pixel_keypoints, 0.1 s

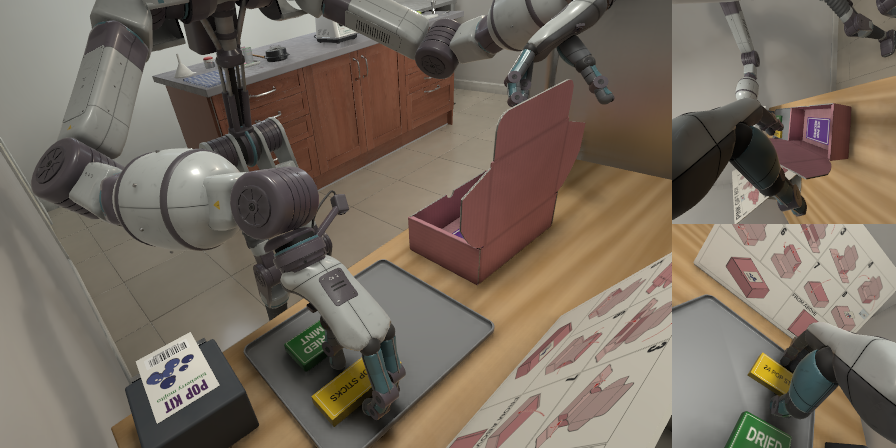R 28 199 537, 5 88 48, 63 34 -70, 59, tips 21 18 153, 30 98 155, 6 98 155. L 386 -211 704, 12 99 -11, 99 -13 -9, 119, tips 21 14 152, 30 -127 154, 6 -130 154. Base. Camera 1363, -14 -83 -54

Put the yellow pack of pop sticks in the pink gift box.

R517619500502700496539751504t500505500i500495500m500495500 L709219500762308500683326500t501500500i500498499m500500500 B500500500
